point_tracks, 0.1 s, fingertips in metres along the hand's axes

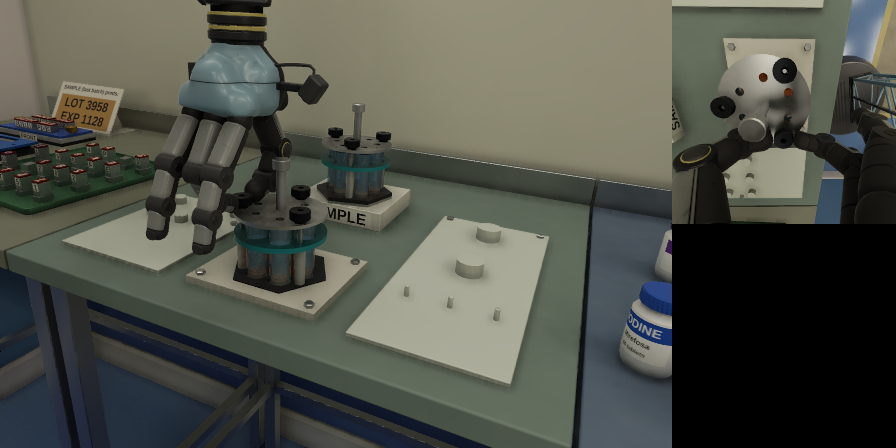R -109 -24 588, -5 93 37, -48 30 -82, 23, tips 0 -25 158, 30 96 175, 0 21 160, -30 98 175. Camera 295, 4 -93 -37
0: (238.0, 96.2, 0.544)
1: (252.0, 197.4, 0.606)
2: (228.2, 207.5, 0.570)
3 thumb: (0.000, -0.025, 0.158)
4 index: (0.030, 0.096, 0.175)
5 middle: (0.000, 0.021, 0.160)
6 ring: (-0.030, 0.098, 0.175)

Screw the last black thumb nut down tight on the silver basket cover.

0: (237.9, 96.2, 0.544)
1: (244.3, 195.8, 0.610)
2: (236.7, 209.4, 0.566)
3 thumb: (0.000, -0.027, 0.158)
4 index: (0.030, 0.097, 0.175)
5 middle: (0.000, 0.022, 0.160)
6 ring: (-0.030, 0.098, 0.174)
